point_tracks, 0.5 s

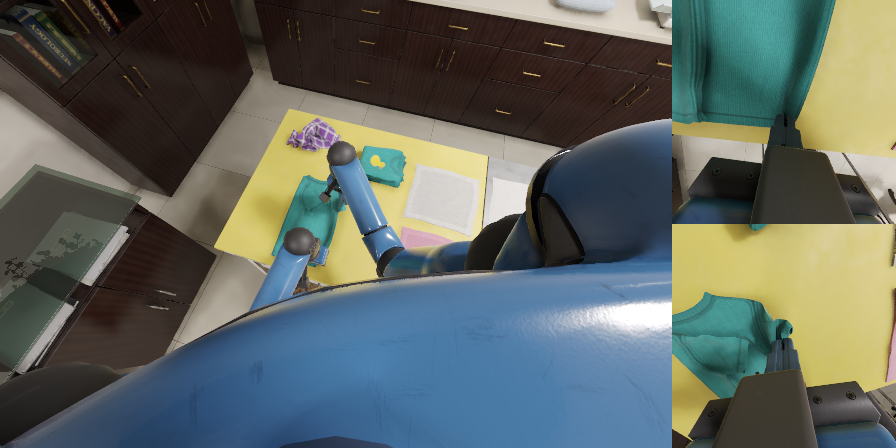R 33 -85 857, 8 43 90, 88 39 -27, 4. L -62 115 811, 11 32 94, 95 23 -19, 3. Base. Camera 1647, 0 -40 -91
0: (342.6, 177.9, 0.748)
1: (341.5, 197.2, 0.860)
2: (347.6, 199.7, 0.853)
10: (308.1, 250.5, 0.698)
11: (319.4, 259.3, 0.809)
12: (312.8, 257.5, 0.813)
base: (0.000, 0.000, 0.000)

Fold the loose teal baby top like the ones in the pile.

0: (328.2, 171.6, 0.739)
1: (329.8, 192.7, 0.849)
2: (336.6, 194.2, 0.843)
10: (301.1, 248.0, 0.695)
11: (314.9, 257.5, 0.804)
12: (308.0, 255.8, 0.809)
